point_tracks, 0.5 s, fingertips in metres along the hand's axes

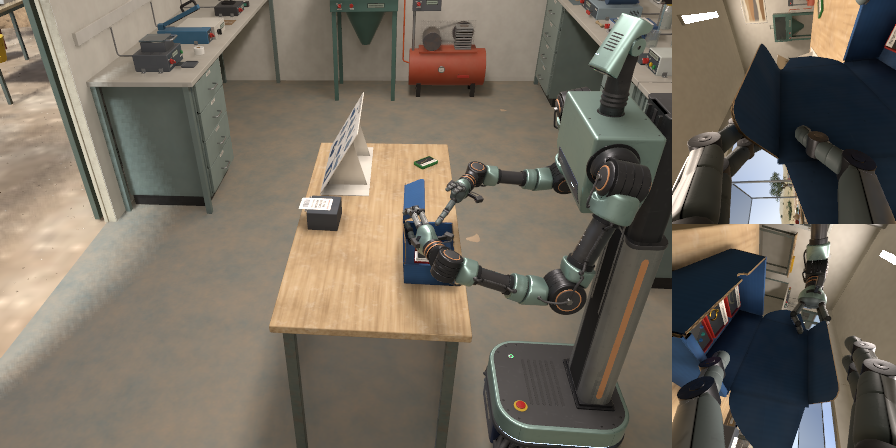R 357 -57 1845, -58 51 -64, 17 -69 -70, 126, tips 0 -71 147, 12 74 147, -12 74 147. L 216 -13 1671, -33 -53 79, -6 84 54, 29, tips 0 21 144, 12 -29 147, -12 -22 146. Base. Camera 1955, -4 -83 -56
0: (460.0, 188.4, 1.922)
1: (437.4, 221.1, 1.896)
2: (450.9, 189.1, 1.794)
3 thumb: (0.000, -0.071, 0.147)
4 index: (0.012, 0.074, 0.147)
5 middle: (-0.012, 0.074, 0.147)
10: (426.2, 241.0, 1.577)
11: (406.7, 225.6, 1.684)
12: (408.9, 211.6, 1.658)
13 thumb: (0.000, 0.021, 0.144)
14 index: (0.012, -0.029, 0.147)
15 middle: (-0.012, -0.022, 0.146)
base: (0.000, 0.000, 0.000)

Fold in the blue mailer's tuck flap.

0: (459.8, 190.0, 1.926)
1: (437.7, 223.0, 1.902)
2: (450.3, 191.1, 1.799)
3 thumb: (0.000, -0.094, 0.134)
4 index: (0.012, 0.073, 0.147)
10: (425.9, 248.8, 1.596)
11: (405.1, 231.7, 1.698)
12: (407.3, 221.8, 1.680)
13 thumb: (0.000, 0.019, 0.144)
14 index: (0.012, -0.021, 0.146)
15 middle: (-0.012, -0.018, 0.146)
